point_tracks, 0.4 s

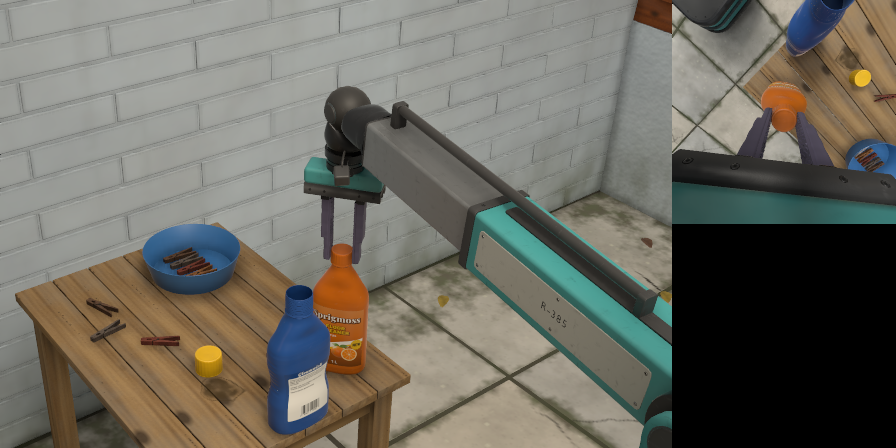R 11 49 1696, -3 86 51, -97 -15 19, 38. Camera 1887, 3 -85 -52
0: (343.7, 190.4, 1.634)
1: (357.9, 254.2, 1.690)
2: (324.8, 249.0, 1.701)

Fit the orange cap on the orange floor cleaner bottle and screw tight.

0: (343.8, 191.4, 1.634)
1: (362.6, 258.4, 1.682)
2: (320.4, 246.1, 1.711)
